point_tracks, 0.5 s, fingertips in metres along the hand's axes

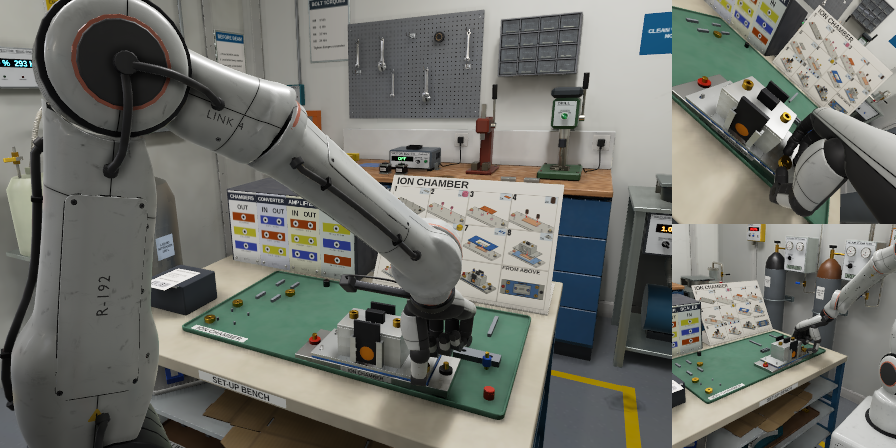R 149 254 800, 3 96 27, 32 -26 91, 10, tips 25 45 155, 25 89 156, 9 62 105, -14 57 94, -30 55 85. Base. Camera 491, -3 -96 -27
0: (423.2, 307.0, 0.768)
1: (420.5, 376.1, 0.786)
2: (423.2, 366.5, 0.813)
3 thumb: (0.025, 0.045, 0.155)
4 index: (0.025, 0.089, 0.156)
5 middle: (0.009, 0.062, 0.105)
6 ring: (-0.014, 0.057, 0.094)
7 little: (-0.030, 0.055, 0.085)
base: (0.000, 0.000, 0.000)

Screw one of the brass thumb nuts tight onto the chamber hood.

0: (423.8, 308.7, 0.768)
1: (421.2, 377.7, 0.786)
2: (422.5, 367.5, 0.815)
3 thumb: (0.024, 0.044, 0.154)
7 little: (-0.030, 0.056, 0.085)
